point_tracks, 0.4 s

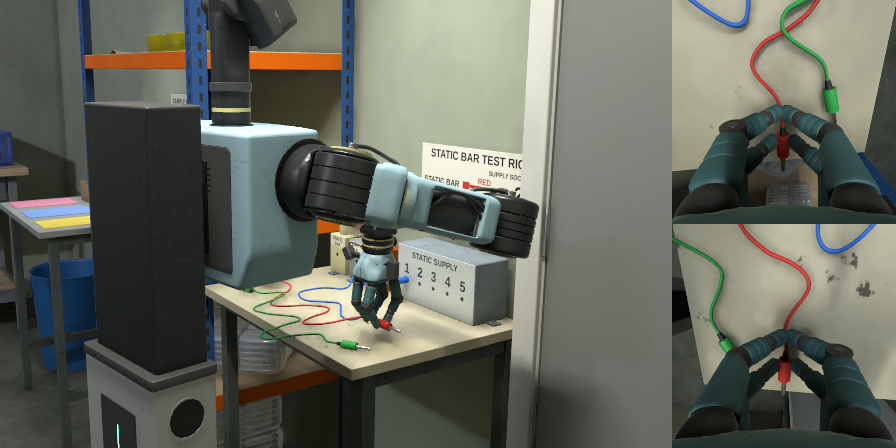R 74 180 1458, -3 97 24, 75 -14 65, 0, tips 18 -2 131, 19 8 130, -19 13 131, -19 -11 130. L -165 110 1809, 0 99 17, -90 7 -43, 0, tips 19 3 131, 19 -7 132, -19 -13 131, -19 11 130. Base. Camera 1326, 1 -98 -20
0: (376.0, 256.7, 1.429)
1: (369.6, 317.8, 1.451)
2: (377.1, 315.6, 1.464)
3: (0.018, -0.002, 0.131)
4: (0.019, 0.008, 0.130)
5: (-0.019, 0.013, 0.131)
6: (-0.019, -0.011, 0.130)
10: (265.4, 219.7, 1.788)
11: (262.0, 269.7, 1.805)
12: (269.9, 268.9, 1.813)
13: (0.019, 0.003, 0.131)
14: (0.019, -0.007, 0.132)
15: (-0.019, -0.013, 0.131)
16: (-0.019, 0.011, 0.130)
base: (0.000, 0.000, 0.000)

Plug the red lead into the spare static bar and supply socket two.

0: (377.5, 236.7, 1.474)
1: (372.4, 296.1, 1.498)
2: (374.8, 292.7, 1.517)
3: (0.019, 0.028, 0.106)
4: (0.019, -0.035, 0.091)
5: (-0.019, -0.031, 0.093)
6: (-0.019, 0.032, 0.094)
10: (279.8, 205.9, 1.802)
11: (273.1, 254.5, 1.826)
12: (281.2, 255.3, 1.824)
13: (0.019, -0.029, 0.106)
14: (0.019, 0.039, 0.088)
15: (-0.019, 0.030, 0.094)
16: (-0.019, -0.031, 0.094)
